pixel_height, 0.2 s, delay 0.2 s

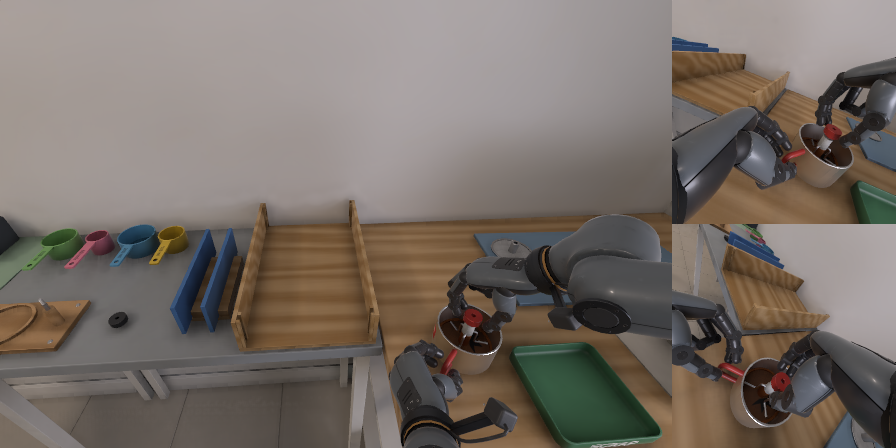R 231 425 329, 1 100 0, -67 0 75, 33, tips 17 22 124, 26 71 125, 6 72 125, -13 40 66. L 170 472 266, 67 57 48, 58 0 -81, 18, tips 17 -29 123, 25 -64 125, 6 -64 124, -13 -40 66. Base. Camera 519, 0 59 81, 100 0 0

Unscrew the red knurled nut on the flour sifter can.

R473314094501530501501t500500500i500500500m500501500r500500499 L442365047t500500500i500500500m500500500r500500500 B500500500
